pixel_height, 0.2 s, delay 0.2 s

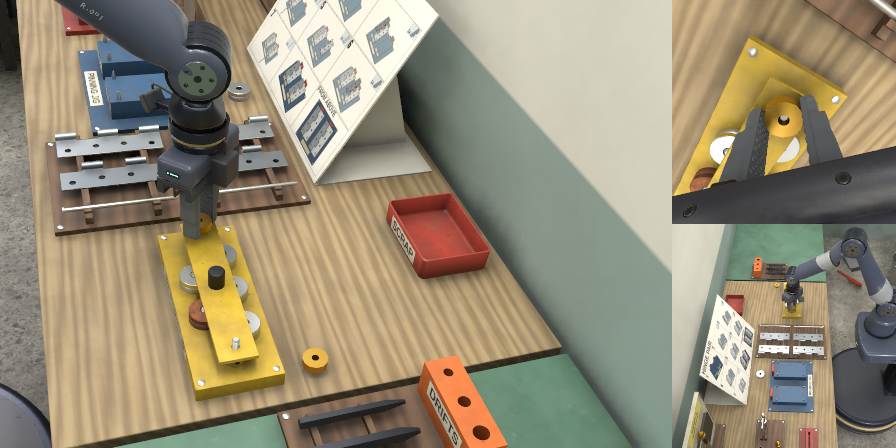R -105 658 783, 0 100 0, 41 0 91, 28. Base. Camera 719, 6 64 77, 99 -10 0

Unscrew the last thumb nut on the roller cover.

R199218062500465500515 B500500500
